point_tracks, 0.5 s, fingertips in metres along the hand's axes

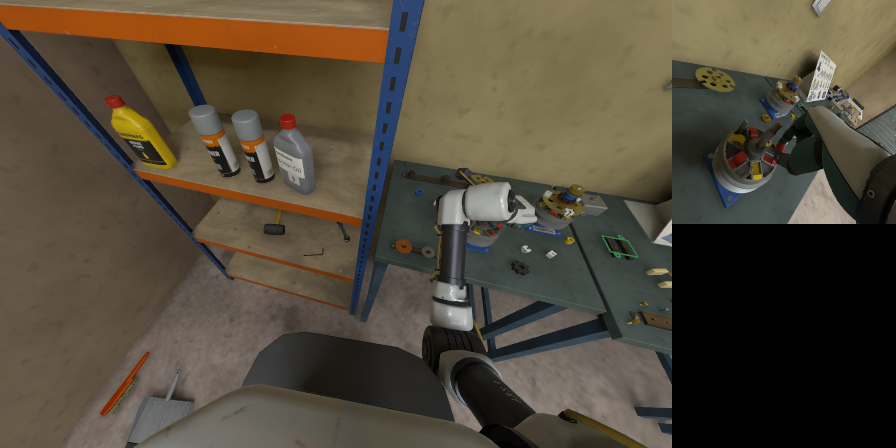R 441 -3 610, 24 48 84, 91 -41 -3, 2, tips 15 36 124, 16 60 125, 7 45 62, -10 42 56, -22 42 51. Base. Head 9 51. Camera 604, -1 -61 -79
0: (516.2, 196.0, 0.509)
1: (493.3, 223.4, 0.611)
2: (500.7, 220.1, 0.610)
3 thumb: (0.015, 0.036, 0.124)
4 index: (0.016, 0.060, 0.125)
5 middle: (0.007, 0.045, 0.062)
6 ring: (-0.010, 0.042, 0.056)
7 little: (-0.022, 0.042, 0.051)
base: (0.000, 0.000, 0.000)
head: (0.154, 0.885)

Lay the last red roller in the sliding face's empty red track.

0: (511.1, 201.2, 0.524)
1: (489.6, 226.9, 0.625)
2: (496.3, 224.0, 0.625)
3 thumb: (0.016, 0.046, 0.121)
4 index: (0.017, 0.050, 0.122)
5 middle: (0.007, 0.045, 0.063)
